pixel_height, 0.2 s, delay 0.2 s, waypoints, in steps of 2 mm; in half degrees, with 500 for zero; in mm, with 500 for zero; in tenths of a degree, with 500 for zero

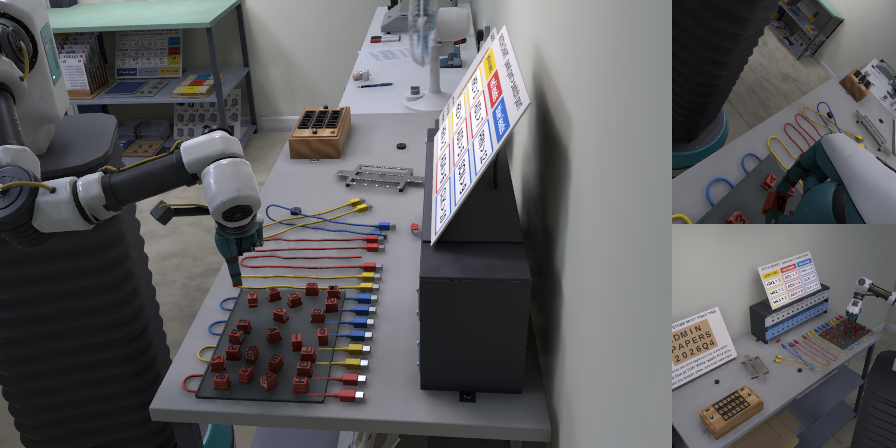R -206 606 961, 0 100 0, -18 -1 98, 7, tips 15 32 124, 15 62 125, 6 45 63, -10 43 56, -22 42 51. Base. Camera 1570, -3 48 88, 100 7 0

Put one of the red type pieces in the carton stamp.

R235270483500500500493t500508498i501492498m500500500r500500500l500500500 B511508538
